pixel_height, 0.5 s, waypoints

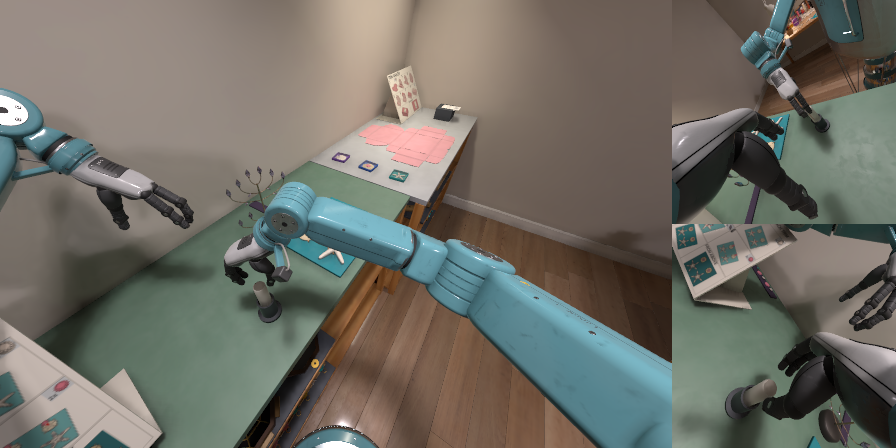R -173 420 263, 0 100 0, -99 0 13, 47, tips 15 16 124, 21 78 126, 4 78 125. L -365 311 325, -1 100 -1, -100 -1 -9, 96, tips 15 12 123, 21 -106 124, 4 -107 125. Base. Head 0 44. Camera 570, 0 69 72, 100 0 0

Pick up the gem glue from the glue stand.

R261293091500500500499t501500500i500499500m500500500 L154222258500500500500t501500500i500499500m500500500 B500500500 E499500
